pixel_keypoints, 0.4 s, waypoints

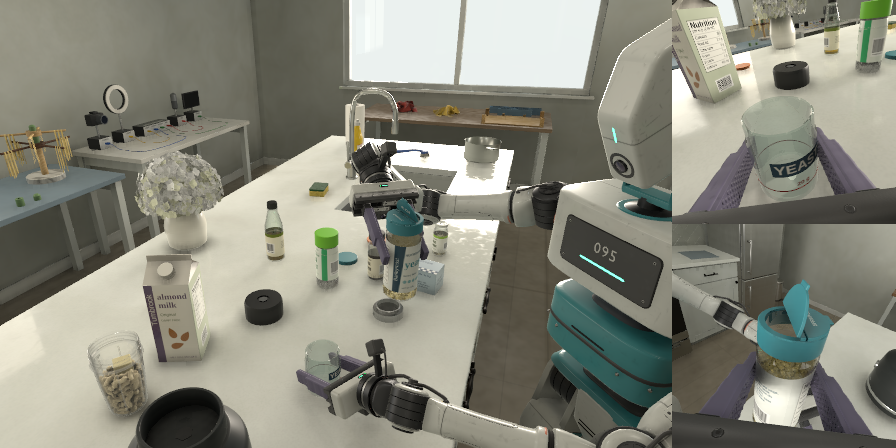R 124 54 830, 20 75 -63, -98 10 -19, 62. L -35 294 932, -57 2 82, 79 -27 56, 70. Base. Camera 686, -1 -91 -41

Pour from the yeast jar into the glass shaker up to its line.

R547460485582529478544530477 L518716483498681482465708487 B500500500
